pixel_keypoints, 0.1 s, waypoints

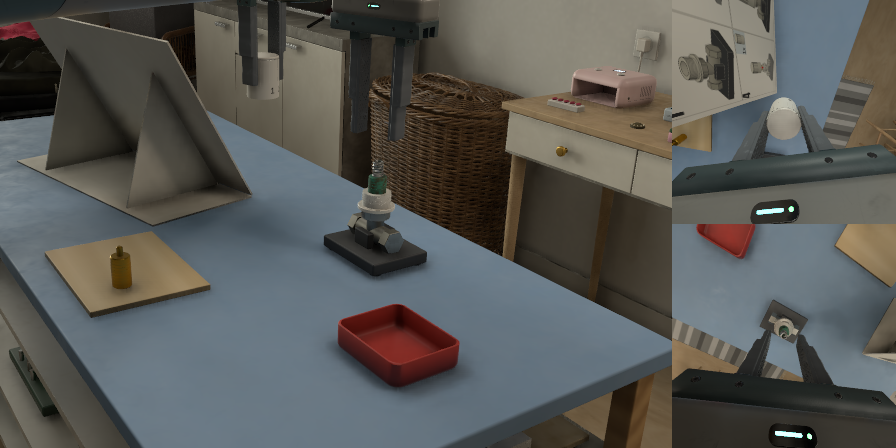R 53 -125 1058, -4 93 36, -81 -24 54, 45. L -113 -232 1281, -2 93 37, 59 -28 75, 49. Camera 457, 3 -93 -37

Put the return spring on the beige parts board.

R547231516564377516522363516 L424157505436271502411279508
